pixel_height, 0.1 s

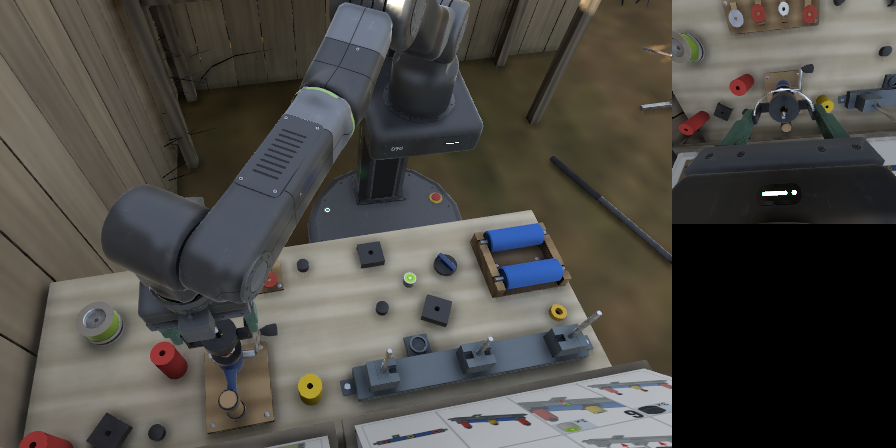R -150 570 218, 0 100 0, 98 -1 18, 85. Camera 750, 1 83 55, 100 -1 0

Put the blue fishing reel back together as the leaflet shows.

R213328178500500500492
